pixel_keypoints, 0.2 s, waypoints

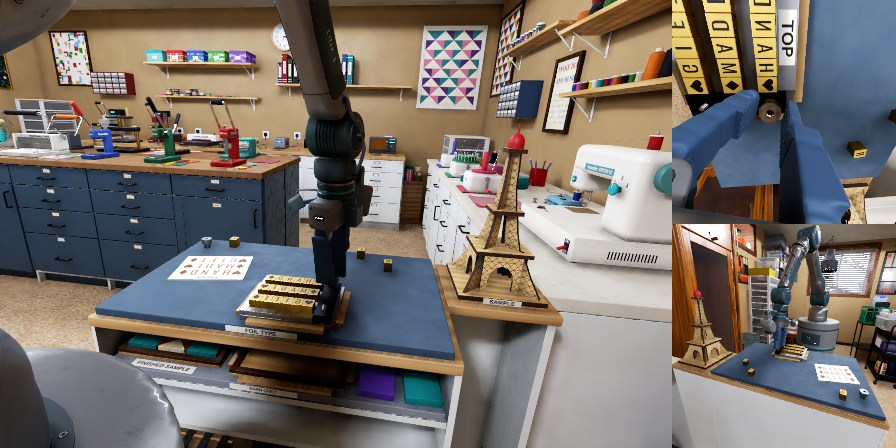R 0 88 644, 0 93 36, 44 -33 84, 30. Base. Camera 340, 3 -95 -30

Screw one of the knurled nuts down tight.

R497478501496578498495559505 B500500500
